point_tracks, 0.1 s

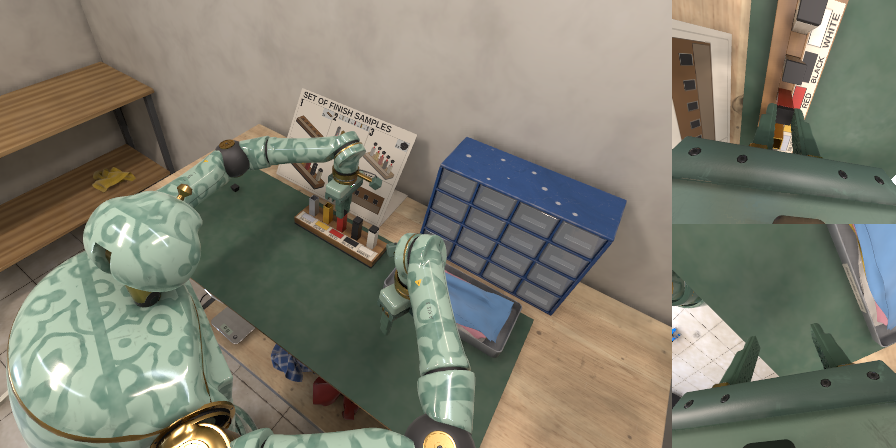R 134 200 820, -5 69 72, 85 -35 40, 66. L 20 -37 1109, -3 69 72, -59 57 -57, 20. Base. Camera 884, 5 -69 -72
0: (410.1, 285.6, 0.734)
1: (382.6, 328.5, 0.803)
2: (415.1, 309.9, 0.837)
10: (344.2, 176.6, 1.023)
11: (337.9, 213.7, 1.097)
12: (346.1, 206.0, 1.120)
base: (0.000, 0.000, 0.000)

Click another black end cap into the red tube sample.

0: (410.3, 285.4, 0.735)
1: (382.9, 328.2, 0.804)
2: (415.3, 309.7, 0.838)
10: (344.5, 175.4, 1.021)
11: (338.9, 211.7, 1.098)
12: (345.2, 205.8, 1.116)
